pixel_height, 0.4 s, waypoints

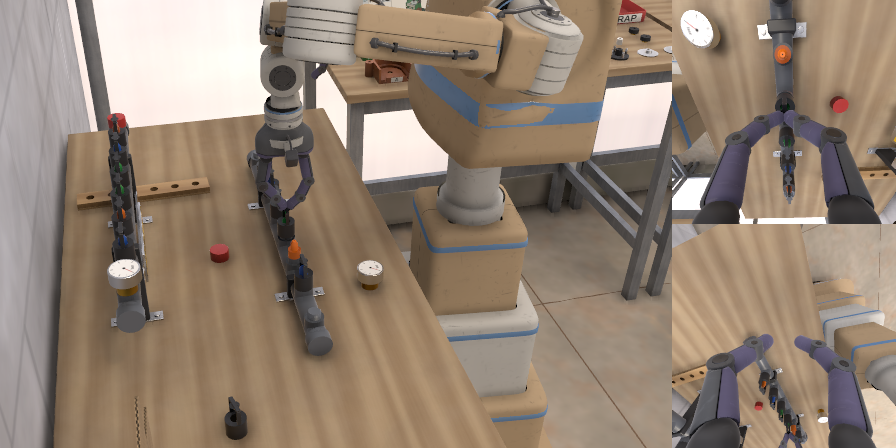R -58 659 1523, 0 100 0, 99 -1 -13, 24, tips 0 -21 146, 0 20 147. L -77 722 1134, 0 100 0, -97 0 -24, 0, tips 0 8 146, 0 -7 147. Base. Camera 840, 0 56 83, 100 -1 0

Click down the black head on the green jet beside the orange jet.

R304070181t500499500i500500500 L286210097500500500500t500491496i500512495
